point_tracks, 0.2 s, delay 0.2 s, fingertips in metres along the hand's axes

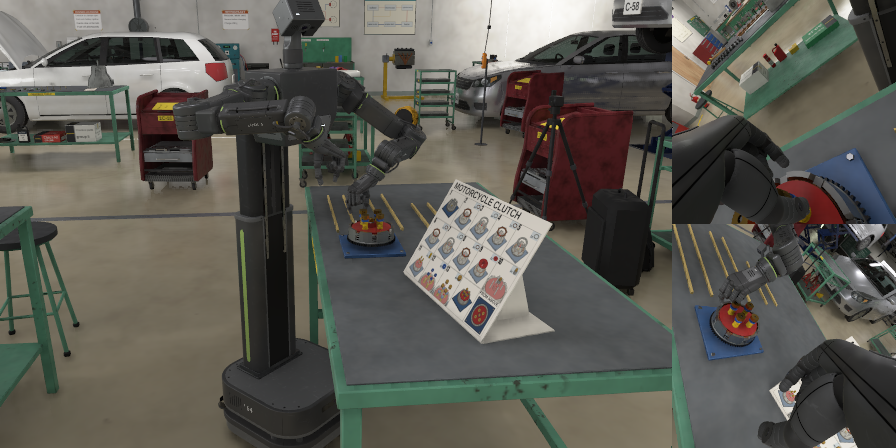R -21 -115 1536, 0 95 31, 76 -20 62, 21, tips 13 16 104, 13 62 105, 5 36 62, -9 33 56, -18 33 49. L 69 -47 1892, 0 95 31, 94 -11 33, 20, tips 12 -17 105, 13 -63 106, 5 -36 62, -8 -34 55, -18 -33 50. Base. Camera 1504, 0 -95 -31
0: (327.1, 132.3, 1.498)
1: (321.0, 179.7, 1.523)
2: (333.1, 177.3, 1.548)
3 thumb: (0.013, 0.016, 0.104)
4 index: (0.013, 0.062, 0.105)
5 middle: (0.005, 0.036, 0.062)
6 ring: (-0.009, 0.033, 0.056)
7 little: (-0.018, 0.033, 0.049)
10: (357.0, 171.7, 1.855)
11: (362.5, 207.7, 1.899)
12: (350.8, 209.0, 1.886)
13 thumb: (0.012, -0.017, 0.105)
14 index: (0.013, -0.063, 0.106)
15 middle: (0.005, -0.036, 0.062)
16 ring: (-0.008, -0.034, 0.055)
17 little: (-0.018, -0.033, 0.050)
base: (0.000, 0.000, 0.000)

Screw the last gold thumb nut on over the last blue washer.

0: (326.7, 132.4, 1.498)
1: (320.6, 179.8, 1.523)
2: (332.7, 177.4, 1.548)
4 index: (0.013, 0.063, 0.105)
7 little: (-0.018, 0.034, 0.049)
10: (358.6, 173.6, 1.830)
11: (362.9, 210.2, 1.873)
12: (353.8, 211.2, 1.862)
13 thumb: (0.012, -0.017, 0.104)
15 middle: (0.005, -0.037, 0.062)
17 little: (-0.018, -0.032, 0.050)
